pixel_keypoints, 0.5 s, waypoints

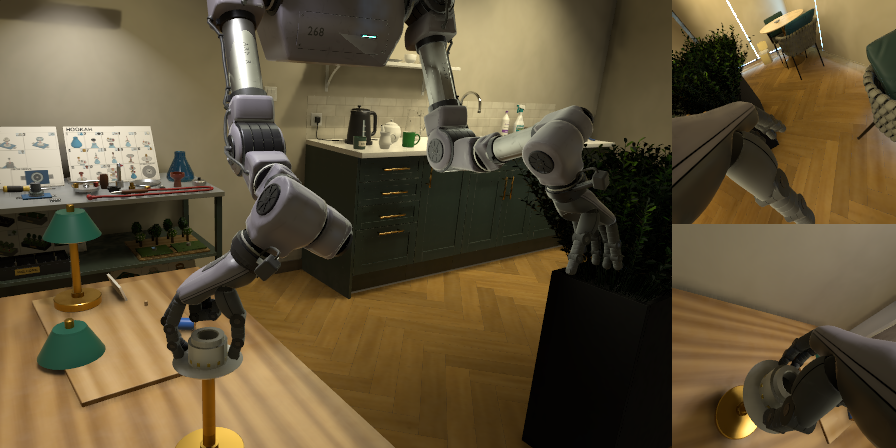R -175 168 697, -5 96 28, -100 -6 5, 57, tips 15 11 124, 24 83 125, 5 83 125, -11 40 64, -27 37 58. L 447 71 895, -1 100 9, -86 4 -51, 96, tips 15 12 123, 26 -105 124, 5 -106 125, -16 -106 122, -40 -102 103. Base. Camera 1303, 5 -96 -27

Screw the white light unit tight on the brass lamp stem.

R371559502394667549348701450t499500500i500500500m500500500r500501501l500500501 L757457500 B500500500
